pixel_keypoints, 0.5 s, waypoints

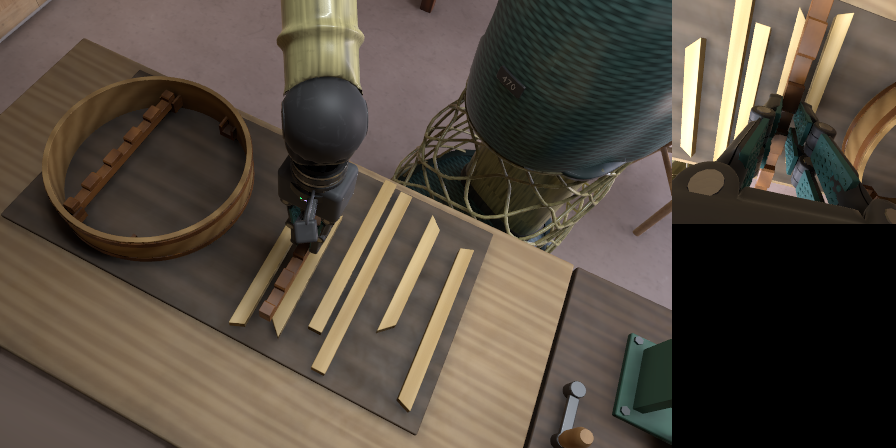R -33 7 707, -9 47 88, -89 -43 14, 16. Camera 768, 10 -46 -88

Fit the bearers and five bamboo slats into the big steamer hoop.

R354327565372412557360404554
